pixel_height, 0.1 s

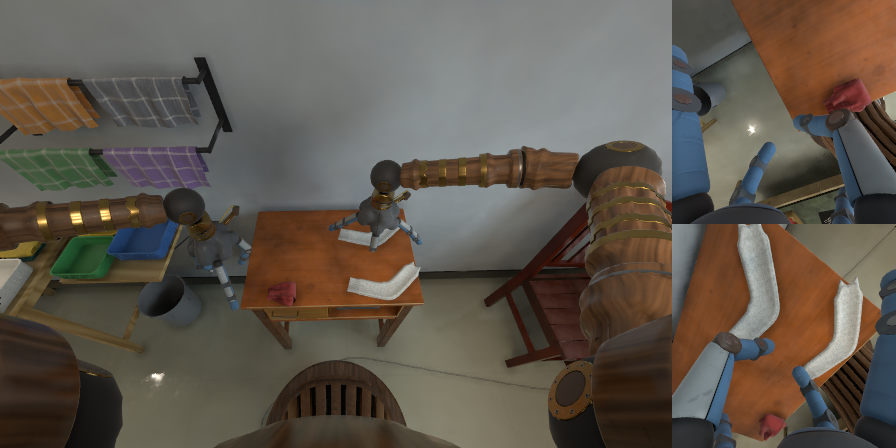R 125 751 481, 0 100 0, -19 0 -98, 44, tips 0 -32 178, 146 0 157, 0 32 179, -146 0 158. L -332 732 372, 2 100 0, 94 -2 34, 44, tips 0 32 179, 146 0 157, 0 -32 179, -144 0 160. Base. Head 0 55. Camera 863, 0 81 58, 100 0 0

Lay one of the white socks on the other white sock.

R378234110500498500500t500499501i500500500m499500500r500500500 L242261126499486501501t500500500i500500500m500500500r497500497 B500500500
